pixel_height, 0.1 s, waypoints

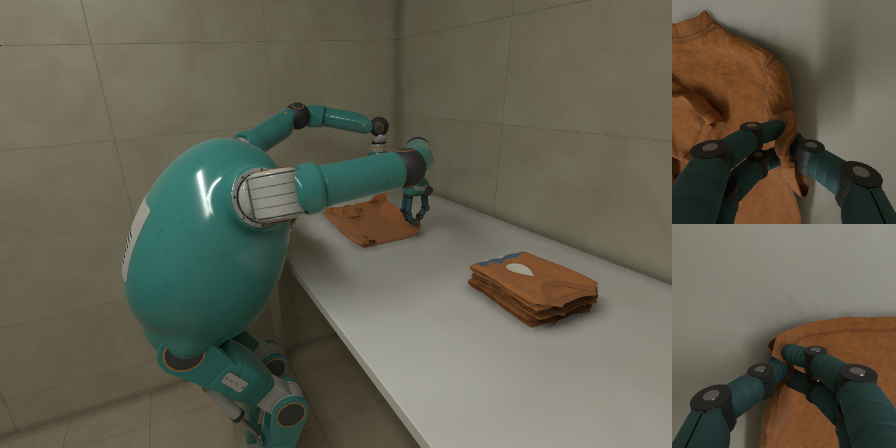R 238 444 1210, -1 100 0, -92 -1 -39, 0, tips 0 -5 146, 12 6 146, -12 7 146. L 149 403 1472, 0 100 0, 96 0 28, 0, tips 0 8 146, 12 -7 147, -12 -3 147. Base. Camera 490, -2 34 94, 100 5 0

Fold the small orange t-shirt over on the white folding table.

R414219047500501500500t500525484i500481490m500480490 L378188088500498500500t500473484i500521489m500521489 B500500500
